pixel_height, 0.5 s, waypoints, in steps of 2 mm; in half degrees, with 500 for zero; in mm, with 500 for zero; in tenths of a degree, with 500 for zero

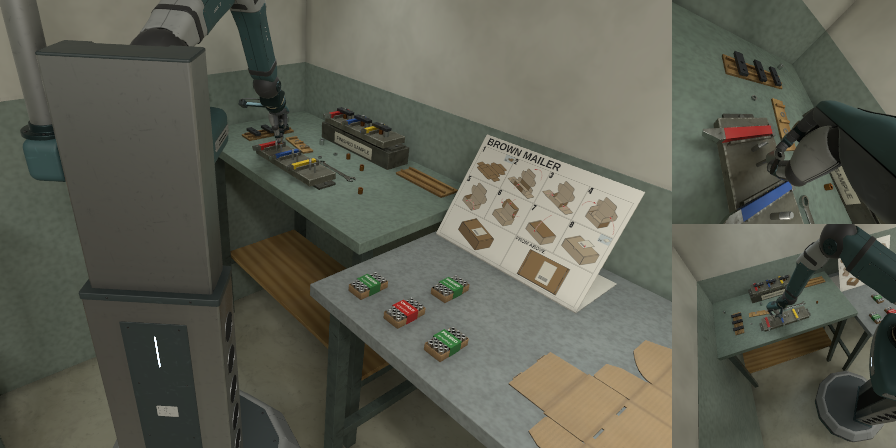R -155 599 1604, 6 100 5, 22 -6 97, 4, tips 15 34 124, 16 61 125, 7 45 63. Base. Camera 1536, 2 50 87, 100 -4 0

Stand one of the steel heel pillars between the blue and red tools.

R280146451500500500496t503510498i500490496m500500500 B500500500
